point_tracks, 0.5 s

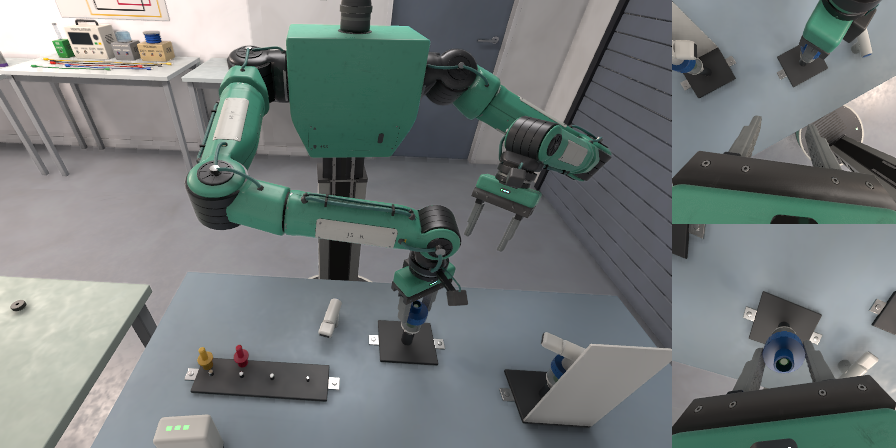R 163 178 683, -2 79 61, -88 28 -39, 51. L 312 28 693, -25 89 38, -75 -42 51, 60. Camera 676, 2 -79 -62
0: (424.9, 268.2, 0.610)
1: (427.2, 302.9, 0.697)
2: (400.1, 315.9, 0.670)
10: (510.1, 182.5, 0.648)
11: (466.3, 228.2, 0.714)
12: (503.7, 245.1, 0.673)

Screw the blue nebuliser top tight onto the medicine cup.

0: (424.8, 268.8, 0.611)
1: (428.0, 317.0, 0.672)
2: (399.6, 302.6, 0.698)
10: (510.3, 182.8, 0.648)
11: (466.5, 228.4, 0.714)
12: (503.9, 245.4, 0.673)
